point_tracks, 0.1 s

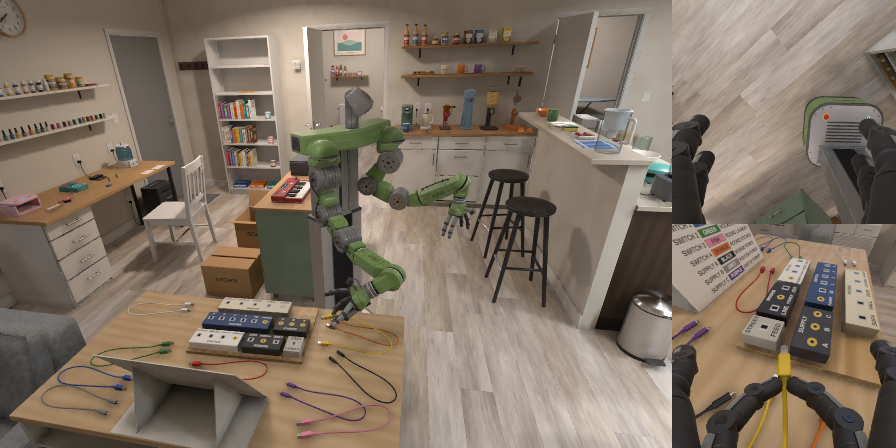R -13 318 1335, -84 52 15, -14 -48 87, 126, tips 18 -84 143, 18 82 143, -18 9 145, -18 -9 145. L 597 30 1841, 3 90 43, -79 29 -54, 126, tips 18 74 147, 18 -74 147, -18 -74 147, -18 74 147. Base. Camera 1775, -4 -90 -43
0: (359.6, 294.9, 1.316)
1: (334.1, 325.7, 1.271)
2: (328.8, 297.8, 1.398)
3: (0.018, -0.084, 0.143)
4: (0.018, 0.082, 0.143)
5: (-0.018, 0.009, 0.145)
6: (-0.018, -0.009, 0.145)
10: (457.4, 206.9, 1.790)
11: (445.6, 233.5, 1.801)
12: (463.6, 224.9, 1.880)
13: (0.018, 0.074, 0.147)
14: (0.018, -0.074, 0.147)
15: (-0.018, -0.074, 0.147)
16: (-0.018, 0.074, 0.147)
base: (0.000, 0.000, 0.000)

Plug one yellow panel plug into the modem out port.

0: (360.7, 282.8, 1.285)
1: (338.6, 317.0, 1.236)
2: (328.1, 289.1, 1.357)
4: (0.018, 0.083, 0.143)
5: (-0.018, -0.009, 0.136)
6: (-0.018, 0.008, 0.137)
10: (457.4, 206.9, 1.789)
11: (445.6, 233.6, 1.801)
12: (463.7, 224.9, 1.880)
